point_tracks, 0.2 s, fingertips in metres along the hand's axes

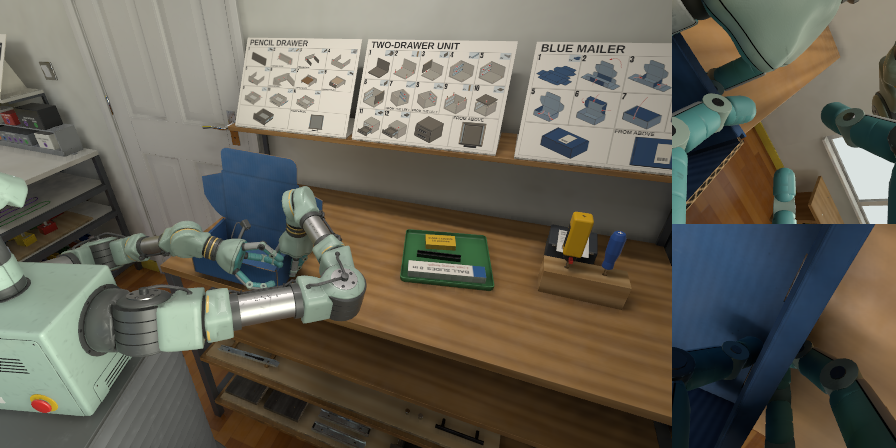R -122 137 1130, -13 79 60, 91 34 -24, 8, tips 0 -24 144, 6 -4 148, -3 -3 146. L -156 116 1014, 95 32 3, 28 -77 -58, 59, tips 0 38 146, 34 -11 146, -33 -19 146. Base. Camera 738, -4 -84 -53
0: (295.3, 238.7, 1.059)
1: (287.9, 269.1, 1.134)
2: (296.6, 272.7, 1.127)
3 thumb: (0.000, -0.024, 0.144)
4 index: (0.006, -0.004, 0.148)
5 middle: (-0.003, -0.003, 0.146)
10: (229.4, 253.2, 1.011)
11: (277.0, 257.1, 0.992)
12: (271.2, 278.7, 1.037)
13 thumb: (0.000, 0.038, 0.146)
14 index: (0.034, -0.011, 0.146)
15 middle: (-0.033, -0.019, 0.146)
base: (0.000, 0.000, 0.000)

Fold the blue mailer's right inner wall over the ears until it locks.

0: (295.6, 238.8, 1.058)
1: (288.1, 269.2, 1.133)
2: (296.4, 272.6, 1.127)
3 thumb: (0.000, -0.025, 0.144)
4 index: (0.007, -0.004, 0.148)
5 middle: (-0.004, -0.003, 0.146)
10: (230.2, 255.0, 1.015)
11: (278.1, 257.9, 0.993)
12: (270.8, 282.6, 1.043)
14 index: (0.036, -0.038, 0.147)
